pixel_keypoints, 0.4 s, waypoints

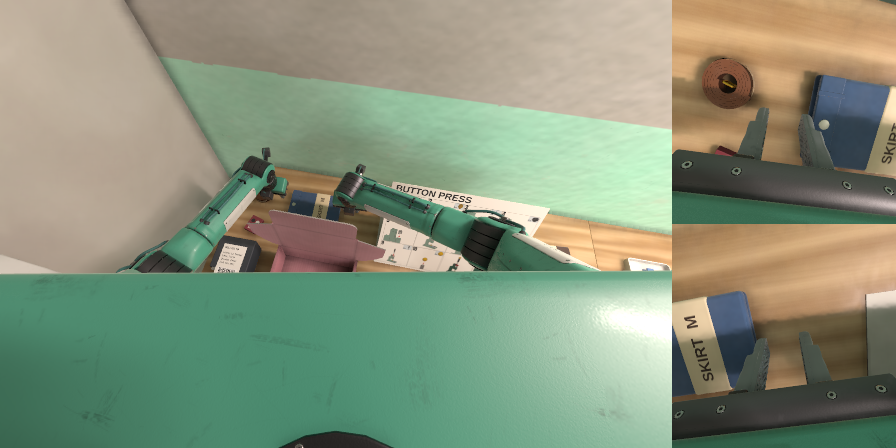R 52 -54 970, 5 21 98, 99 15 -8, 32. L -209 -106 986, 4 20 98, 98 16 -8, 32. Base. Camera 1696, 0 -43 -90

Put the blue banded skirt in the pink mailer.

R514461506507475506521478506 L432439509448457508434454508 B500500500
